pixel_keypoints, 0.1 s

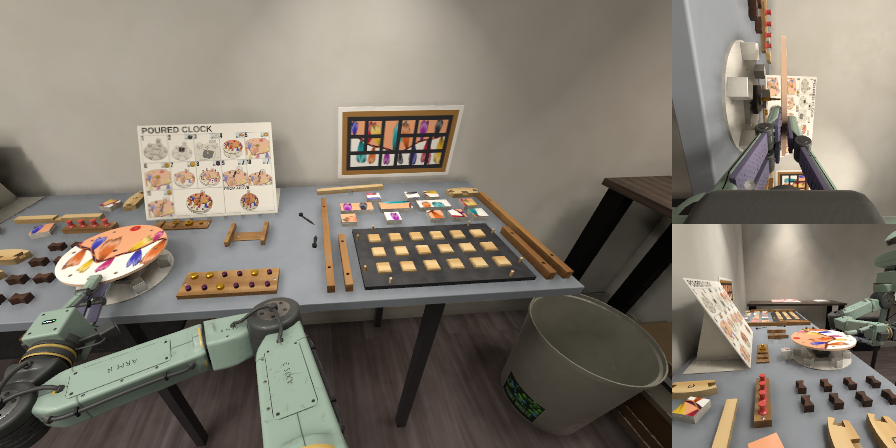R -496 126 570, -24 -56 79, 0 -82 -58, 6. Base. Camera 1363, 0 -83 -55

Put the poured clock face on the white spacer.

R234674518267602511261592518 B500500500
